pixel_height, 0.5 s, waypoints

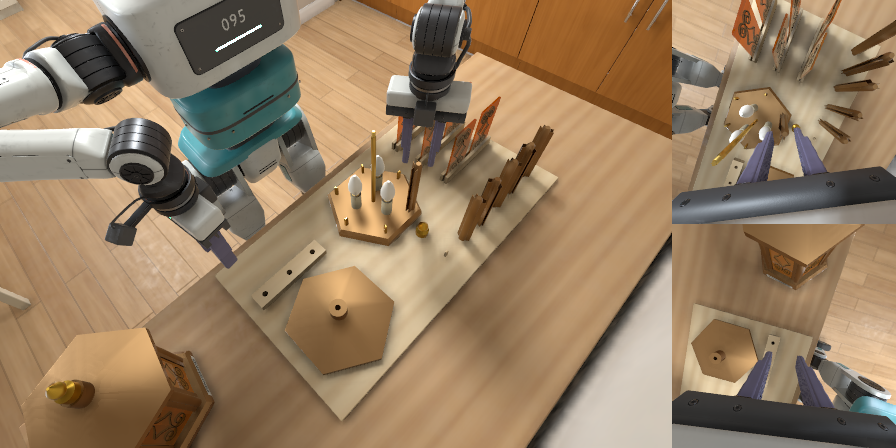R -255 567 296, 0 100 0, -79 0 62, 44. L 115 568 490, 0 100 0, 97 0 -26, 38. Base. Camera 781, -7 85 52, 100 8 0

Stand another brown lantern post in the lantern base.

R218251213500500500500 L461165235500427501500 B500500500
